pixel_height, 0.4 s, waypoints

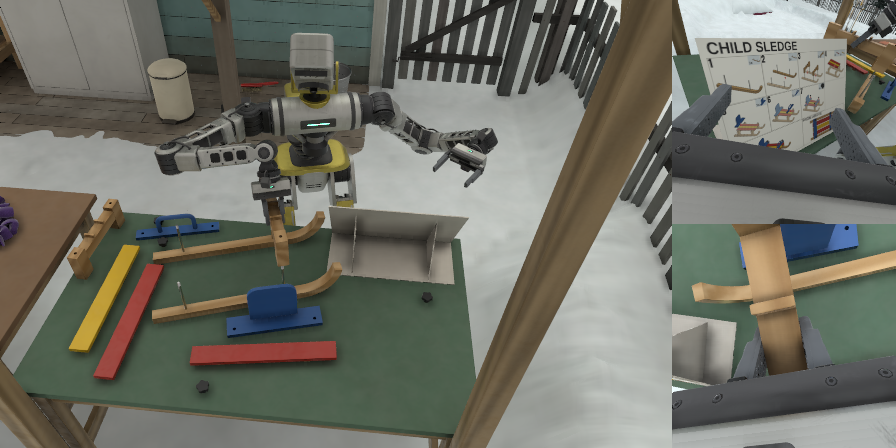R -160 1087 1138, 12 88 -47, -97 0 -24, 34. L 397 1054 1327, -66 19 -73, -74 3 68, 110. Base. Camera 1318, 1 69 72, 100 -2 0

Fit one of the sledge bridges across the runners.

R275226204501500501467 L450174264 B500500500
